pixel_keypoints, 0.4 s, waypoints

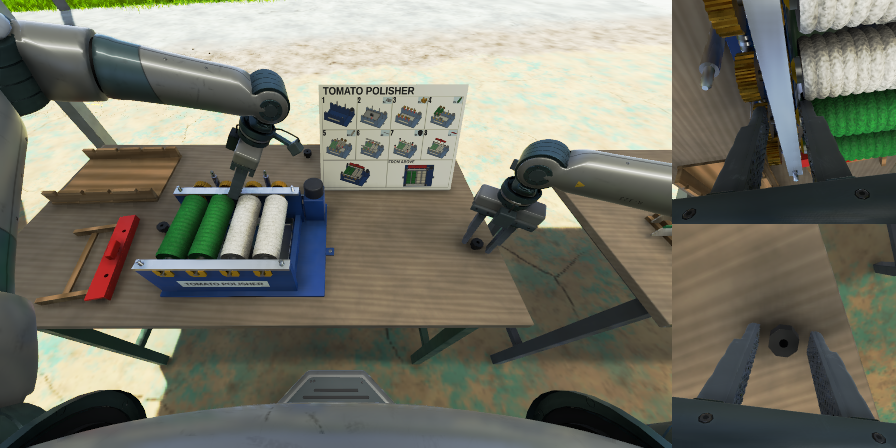R 375 50 656, 0 61 79, 86 40 -32, 48. L -252 -90 623, -50 53 68, 1 79 -61, 32. Base. Head 0 52. Camera 566, 0 -61 -79

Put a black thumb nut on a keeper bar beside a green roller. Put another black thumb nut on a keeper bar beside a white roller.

R663483499 L410347440399420460402397456 B500500500 E501500
